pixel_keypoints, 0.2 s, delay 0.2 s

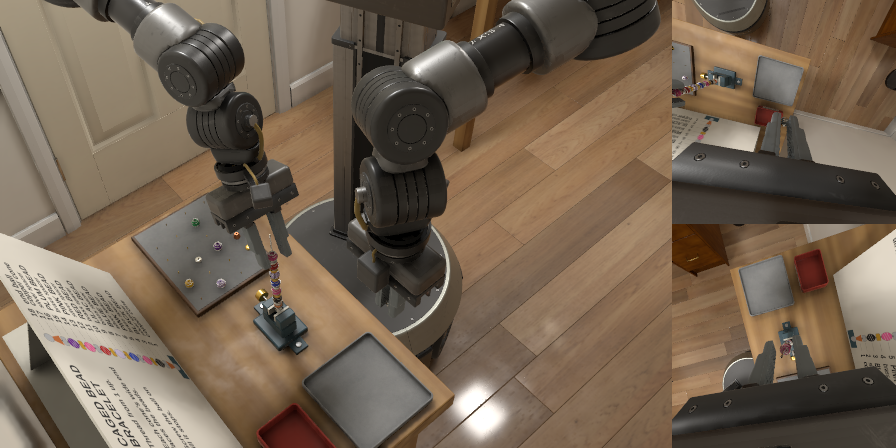R -88 41 1052, 25 82 51, -79 48 -38, 25. L 66 94 911, 0 63 78, 67 58 -46, 11. Base. Camera 1045, 0 -63 -78

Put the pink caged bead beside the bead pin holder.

R410432500445533497428549502 L559524500559621503547606497 B500500500
